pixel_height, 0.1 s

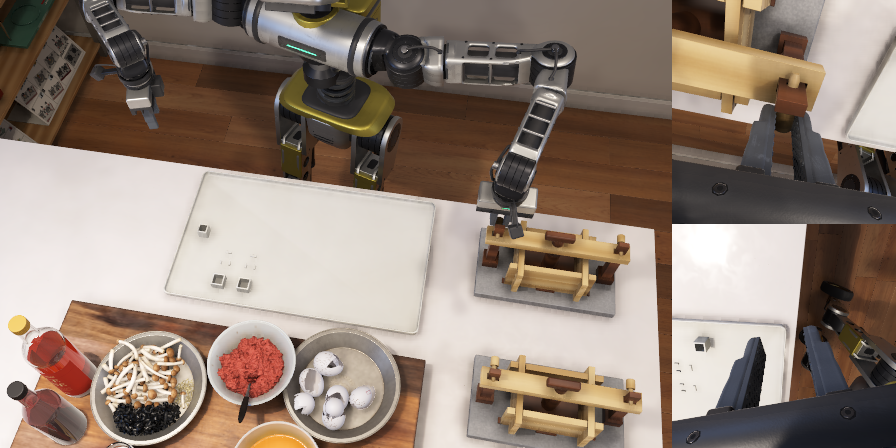R -462 1209 1007, 0 100 0, -10 0 100, 34. L 290 1271 754, 3 99 11, -98 1 19, 15. Base. Camera 1432, -4 86 51, 100 4 0

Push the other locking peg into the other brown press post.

R152115223 L499219161500500500499 B500500500
